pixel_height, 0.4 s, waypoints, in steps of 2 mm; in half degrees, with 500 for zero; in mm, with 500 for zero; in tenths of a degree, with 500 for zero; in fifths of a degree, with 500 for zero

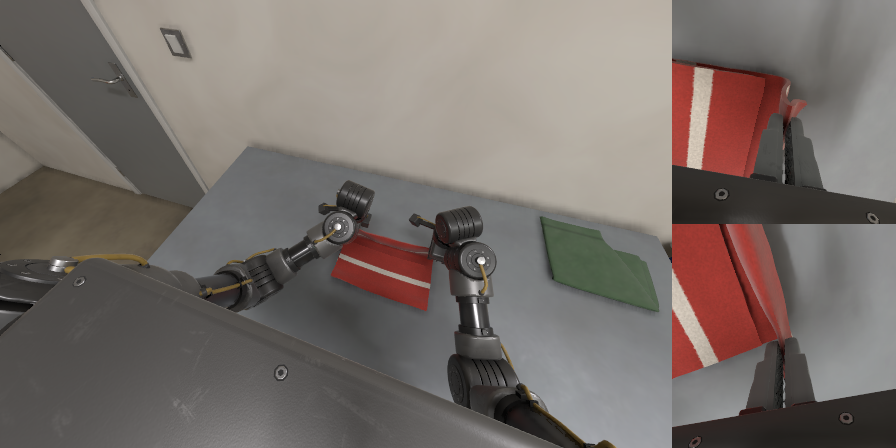R 290 624 354, 12 96 25, 34 -27 90, 4. L 57 625 435, 5 96 27, 34 -28 90, 5. Base. Head 20 54. Camera 1518, 0 81 58, 100 0 0

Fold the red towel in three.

R432249447500500500496 L353227446500500500495 B500500500 E499500
